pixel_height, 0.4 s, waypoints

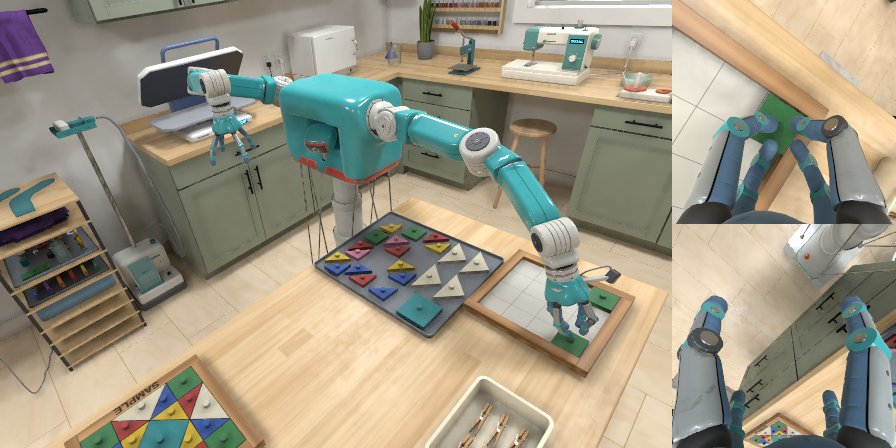R -365 469 1129, 0 100 0, 68 0 -73, 126, tips 0 -73 123, 72 0 123, 0 72 123, -72 0 123. L 445 699 568, 24 92 -31, 49 -39 -78, 22, tips 0 18 123, 17 0 123, 0 -18 123, -18 0 123. Base. Camera 766, -5 56 83, 100 10 0

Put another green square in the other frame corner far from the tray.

R233153297 L574324074511545482498t500500501i500500501m500501501r500500501 B500500500
